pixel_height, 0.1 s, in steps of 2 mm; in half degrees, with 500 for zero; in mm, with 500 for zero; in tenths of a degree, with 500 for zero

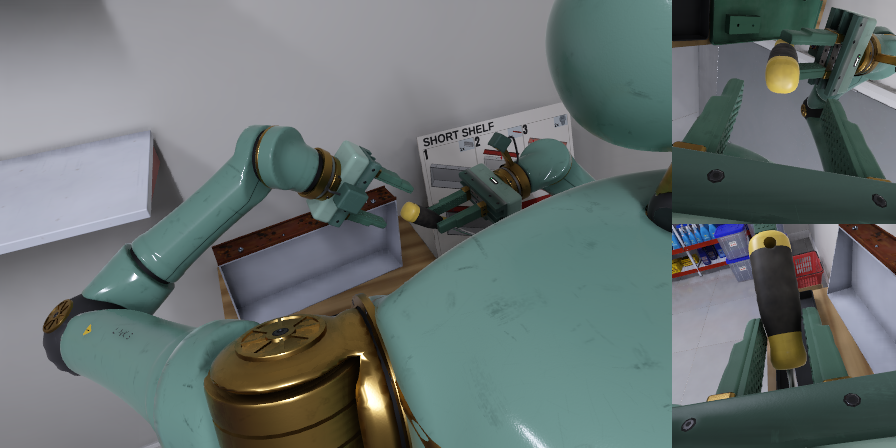R 146 447 511, -92 26 -30, -32 0 95, 29. L 59 382 477, 76 61 25, 58 -79 19, 61. Base. Camera 1568, -5 66 75, 100 7 0

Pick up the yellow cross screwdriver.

R437218561500501501471 L390203593 B500500500
